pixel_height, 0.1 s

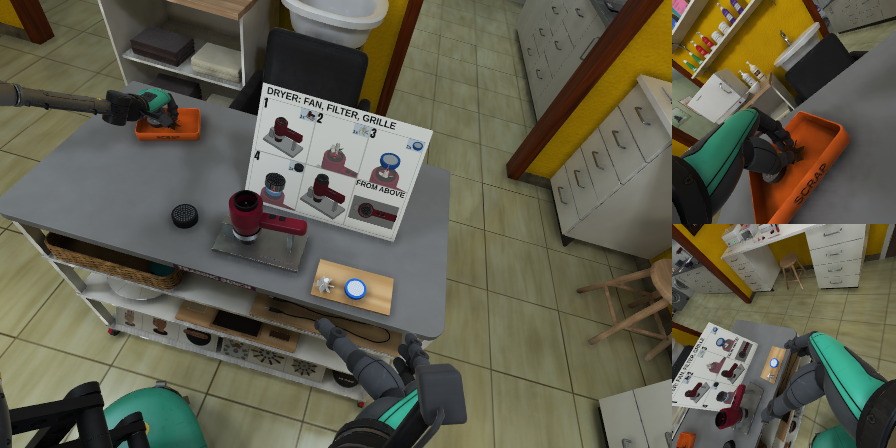R 102 381 139, -23 50 83, 92 39 2, 96, tips 15 -12 123, 21 106 124, 4 106 125, -13 107 122, -28 104 102. L -374 721 881, 5 93 37, -23 37 -90, 4, tips 15 -37 125, 24 -56 125, 7 -57 125, -10 -42 57, -22 -41 53. Base. Camera 760, 13 79 60, 99 -16 0

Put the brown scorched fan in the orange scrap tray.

R370337379 L169118039500500500498t500499500i500500500r500500500l501501500 B500500500
